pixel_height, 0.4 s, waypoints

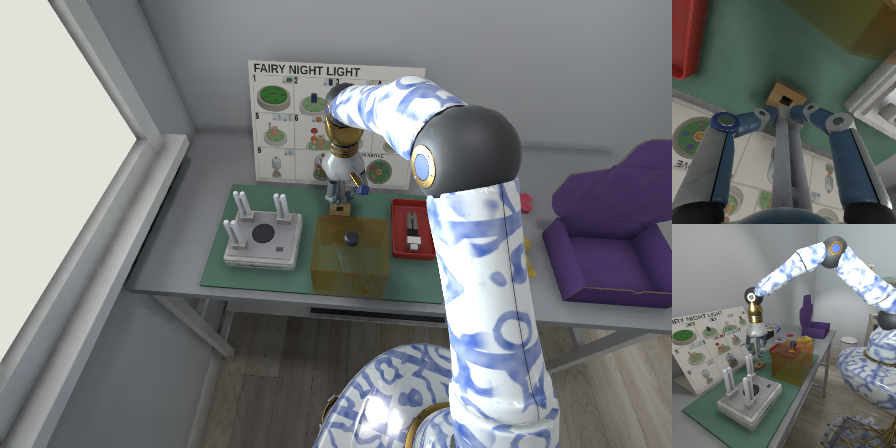R 15 617 504, -1 100 0, -100 -1 9, 18, tips 0 -16 146, 14 8 146, -16 9 146. Camera 699, 0 83 56, 100 0 0

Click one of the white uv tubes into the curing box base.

R327185150500498500485t500514492i480490488m520489488
